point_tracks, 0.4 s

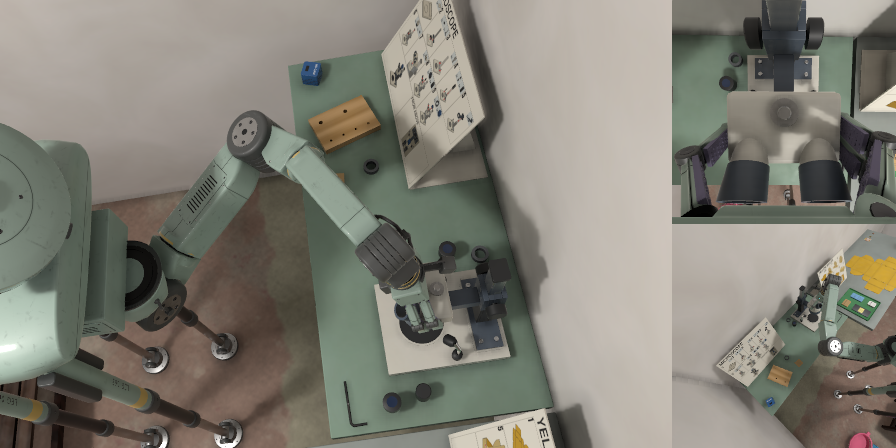R 164 132 1116, 37 36 86, 13 89 -43, 111. Base. Camera 1295, -10 -42 -90
0: (405.9, 275.4, 1.013)
1: (416.5, 261.5, 1.145)
2: (429.9, 328.1, 1.088)
base: (0.000, 0.000, 0.000)

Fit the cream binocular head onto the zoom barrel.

0: (406.4, 275.9, 1.015)
1: (416.1, 259.8, 1.148)
2: (430.4, 330.7, 1.088)
